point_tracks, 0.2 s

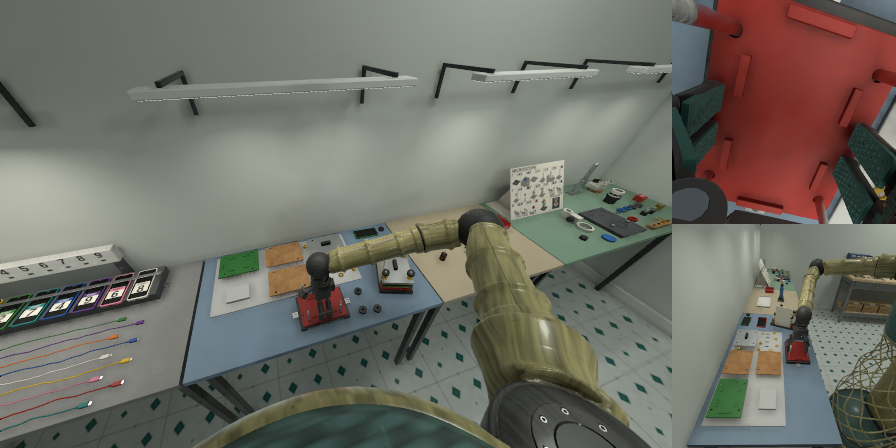R -54 312 875, 0 77 64, -29 -61 74, 99. Base. Camera 830, 0 -77 -64
0: (319.7, 284.6, 0.798)
1: (325.1, 316.9, 0.831)
2: (317.5, 290.2, 0.919)
base: (0.000, 0.000, 0.000)

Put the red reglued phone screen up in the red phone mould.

0: (319.6, 282.3, 0.790)
1: (325.0, 315.0, 0.823)
2: (317.4, 288.2, 0.911)
